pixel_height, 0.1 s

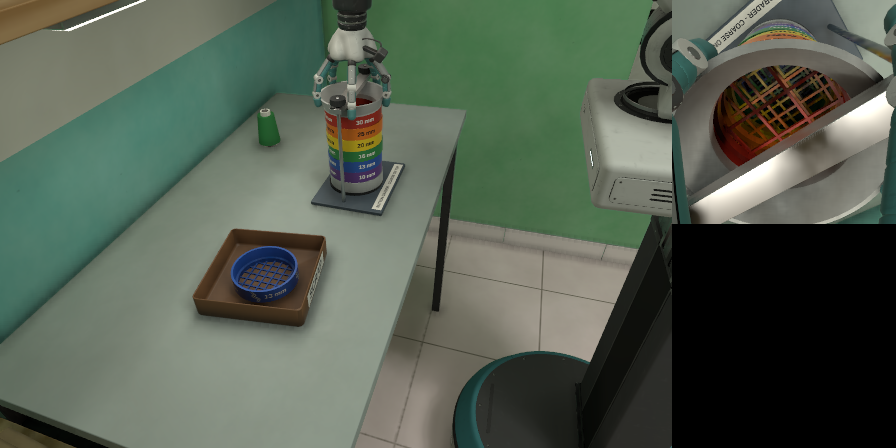R 11 434 1022, -3 100 1, -94 -4 35, 138, tips 0 -77 148, 94 -31 143, 45 63 147, -45 62 147, -90 -30 145. Camera 671, -4 61 79, 100 6 0

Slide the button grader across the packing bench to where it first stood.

R351091245500500501485t500526501i496502502m483477502r516477502l502500501
